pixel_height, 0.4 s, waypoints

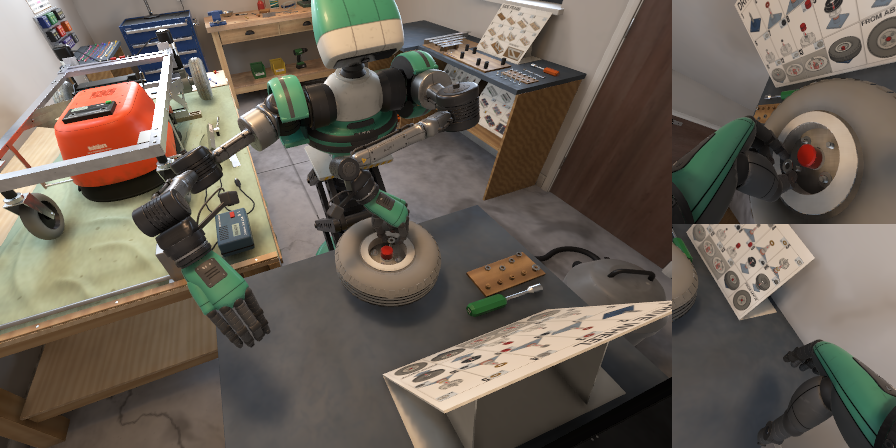R -203 496 304, 0 100 0, 74 0 -68, 95, tips 15 -8 124, 21 102 126, 4 102 125, -12 103 122, -27 100 104. L 96 569 537, 9 99 11, -91 4 42, 7, tips 15 -32 124, 15 -63 125, 6 -43 72, -9 -40 65, -21 -39 59. Base. Camera 690, -5 69 73, 100 7 0

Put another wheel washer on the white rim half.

R244311194500500500501t500499500i500501499m500500500l500501499 L390241112500500500498t500499500i500501500m500500500r500500500l500500500 B500500500
